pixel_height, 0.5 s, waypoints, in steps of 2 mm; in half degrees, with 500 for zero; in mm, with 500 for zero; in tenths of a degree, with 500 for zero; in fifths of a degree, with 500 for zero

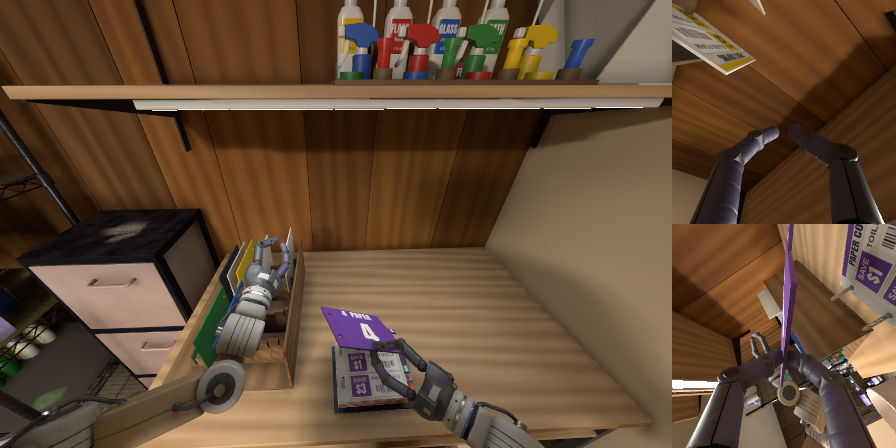R 86 476 259, -72 9 69, -32 83 -45, 0, tips 0 -6 145, 0 7 146. L -152 358 469, 9 -14 99, -65 -76 -5, 11, tips 0 14 146, 0 -13 147. Base. Head -2 32. Camera 1503, 0 53 85, 100 0 0

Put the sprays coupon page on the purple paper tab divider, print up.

R378383466548526456500t500526483i500462472 L281229572444475447500t500500500i500500500 B500500500 E501500
